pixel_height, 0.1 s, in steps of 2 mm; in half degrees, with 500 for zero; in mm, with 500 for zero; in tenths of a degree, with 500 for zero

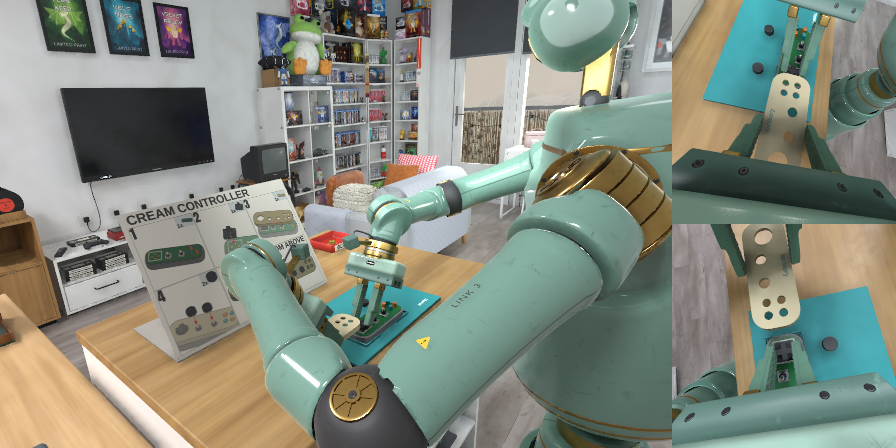R 35 410 700, -31 86 -40, -79 1 62, 22. L -41 387 610, 40 79 46, 77 -2 -64, 57. Base. Camera 1317, -1 29 96, 100 4 0

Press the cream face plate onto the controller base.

R361316453500500500514 L321333465500500500490 B500500500
